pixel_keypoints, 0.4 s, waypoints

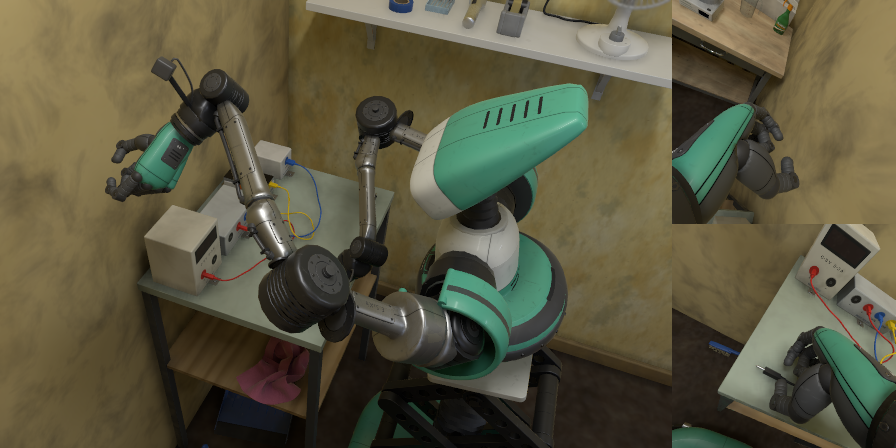R -52 200 1375, -9 83 54, -93 -26 25, 11, tips 18 29 107, 18 65 108, 6 44 74, -10 40 66, -22 40 59. L -354 -81 953, -88 14 45, 7 -91 42, 14, tips 17 -27 107, 17 -67 108, 6 -44 74, -10 -40 66, -22 -39 60. Base. Camera 1901, 6 -73 -68

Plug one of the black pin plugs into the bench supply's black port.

R479581510483646510468639511t500500500i500500500m500500500l500500499 L332400500277405501273437499t499500500i500500500m500500500l501500500 B500500500
